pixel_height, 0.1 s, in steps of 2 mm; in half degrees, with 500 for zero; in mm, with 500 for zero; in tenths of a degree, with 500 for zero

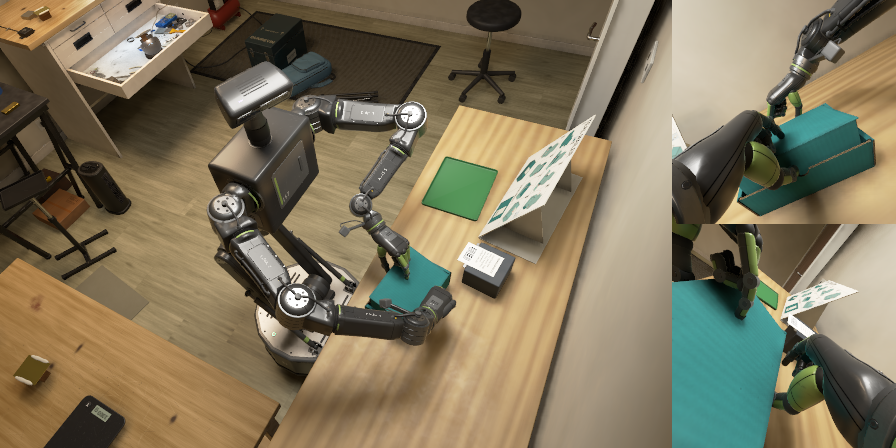R 159 1220 616, 17 95 25, 58 -30 76, 29, tips 20 16 125, 15 78 126, 6 43 74, -10 41 66, -21 39 60. L 51 1179 708, 11 91 -40, -75 34 56, 29, tips 16 -20 124, 15 -84 125, 6 -43 74, -10 -40 68, -21 -39 60. Base. Camera 2138, -8 79 60, 99 11 0

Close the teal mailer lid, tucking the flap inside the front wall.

R435304459500500500499t497500500i500500500m500500500r500500499l500500500 L391272471499501502496t500499500i500506500m500500500r499500500l500500499 B500500500
